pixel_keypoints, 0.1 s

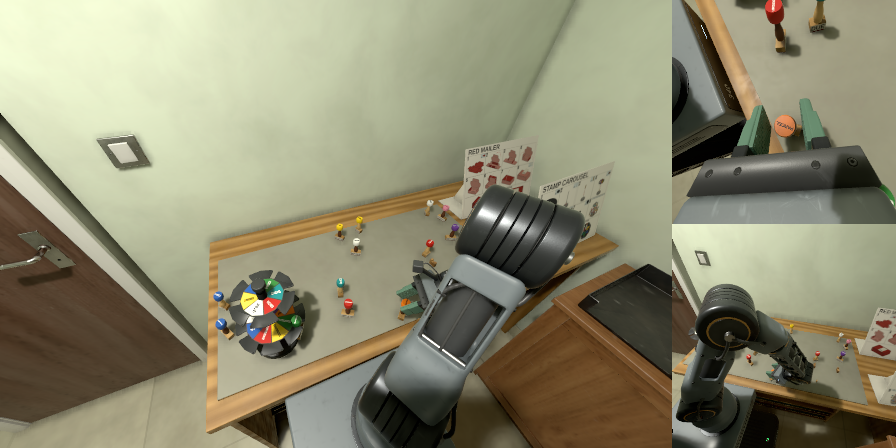R 193 218 646, -76 49 42, -2 -67 75, 38. Base. Camera 674, 0 -75 -66

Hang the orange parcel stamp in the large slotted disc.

R609590499568619522567610478 B500500500
